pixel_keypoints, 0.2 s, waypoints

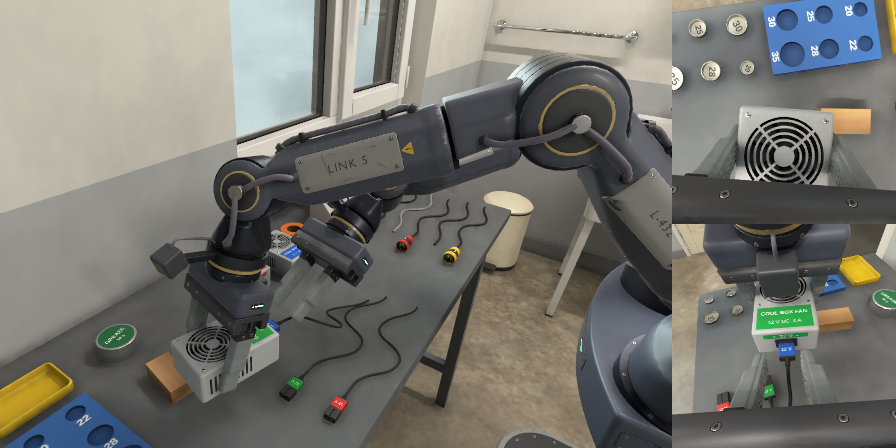R -64 111 592, -61 75 -26, -71 -36 61, 32. L -154 166 528, -29 93 25, -69 -38 61, 75. Camera 508, 6 -88 -48

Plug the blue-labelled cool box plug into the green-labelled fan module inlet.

R533491521497599523471575521 L394563514360662512385718525
